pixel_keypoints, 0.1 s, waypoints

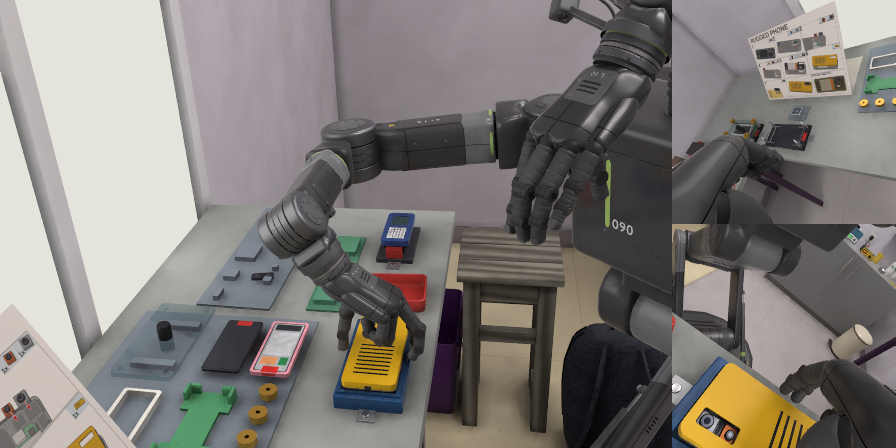R 60 173 1030, 7 89 45, 97 4 -23, 86, tips 15 -4 124, 24 97 125, 7 97 126, -10 41 61, -22 39 55. L 221 -18 711, 7 89 45, 84 -30 46, 96, tips 15 12 123, 21 -106 124, 4 -106 125, -13 -107 122, -28 -104 102. Base. Camera 660, -7 -89 -45

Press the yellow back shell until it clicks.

R536565497503669499579678496t500500500i500500500m500501500r500500502l500500502 L730295500761448500679498499 B500500500
